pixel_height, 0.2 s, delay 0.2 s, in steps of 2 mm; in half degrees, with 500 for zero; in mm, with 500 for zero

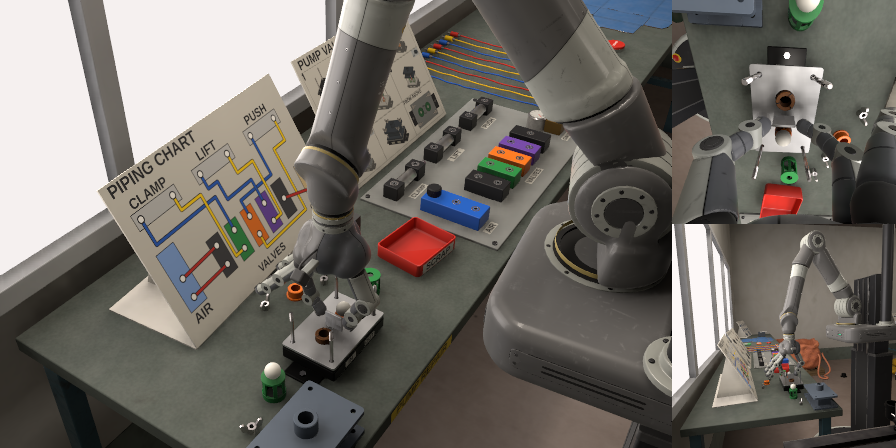R -6 818 864, 0 100 0, -83 0 56, 34, tips 0 -30 176, 30 122 159, 0 27 178, -30 125 157. Camera 1671, 0 60 80, 100 0 0

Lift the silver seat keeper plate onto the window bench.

R333311425500500500480t500507498i500501499m500491497r500497503
